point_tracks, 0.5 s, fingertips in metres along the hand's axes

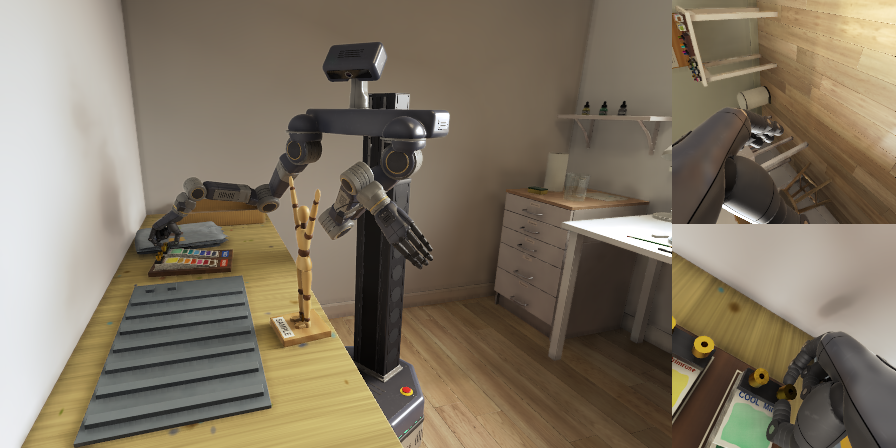R -608 84 1455, -1 96 28, -99 3 -13, 7, tips 17 32 105, 18 64 108, 6 45 63, -10 43 56, -22 42 52. L 201 67 1052, 69 55 47, -14 -54 83, 96, tips 15 12 123, 21 -106 124, 4 -106 125, -13 -107 122, -28 -104 102. Base. Camera 533, 1 -96 -27
0: (161.6, 214.0, 1.422)
1: (169.4, 246.2, 1.457)
2: (161.4, 246.5, 1.453)
3 thumb: (0.017, 0.032, 0.105)
4 index: (0.018, 0.064, 0.108)
5 middle: (0.006, 0.045, 0.063)
6 ring: (-0.010, 0.043, 0.056)
7 little: (-0.022, 0.042, 0.052)
10: (383.2, 223.3, 0.995)
11: (405.9, 236.2, 1.100)
12: (419.4, 262.7, 1.003)
13 thumb: (0.015, 0.012, 0.123)
14 index: (0.021, -0.106, 0.124)
15 middle: (0.004, -0.106, 0.125)
16 ring: (-0.013, -0.107, 0.122)
17 little: (-0.028, -0.104, 0.102)
base: (0.000, 0.000, 0.000)

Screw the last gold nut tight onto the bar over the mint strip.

0: (161.0, 213.8, 1.423)
1: (167.0, 245.3, 1.464)
2: (162.3, 246.9, 1.447)
3 thumb: (0.018, 0.036, 0.105)
4 index: (0.018, 0.059, 0.107)
5 middle: (0.006, 0.043, 0.073)
6 ring: (-0.010, 0.040, 0.065)
7 little: (-0.021, 0.039, 0.059)
10: (383.1, 223.4, 0.994)
11: (405.9, 236.2, 1.100)
12: (419.3, 262.8, 1.003)
base: (0.000, 0.000, -0.001)
